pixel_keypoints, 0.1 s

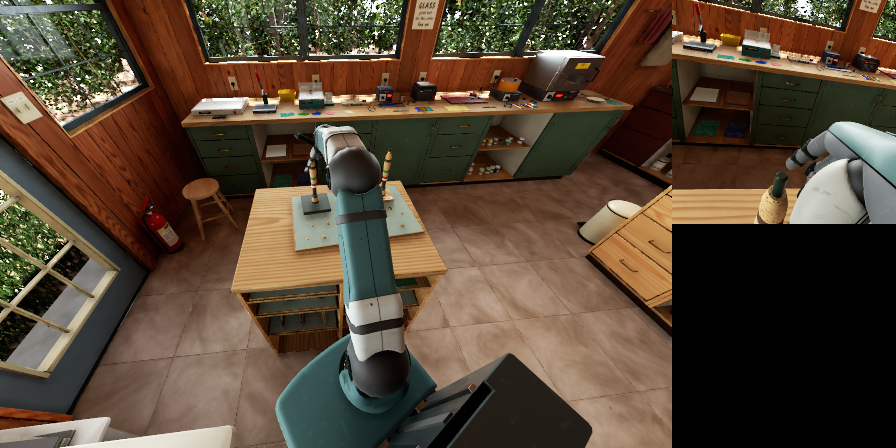R -96 -254 931, -45 49 75, 37 -66 65, 67, tips 15 -9 124, 15 102 125, 7 44 74. Base. Camera 723, 0 -70 -71

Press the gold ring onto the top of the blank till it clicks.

R492376494476414503484403488t500514498i499485496m500500499 B500500500
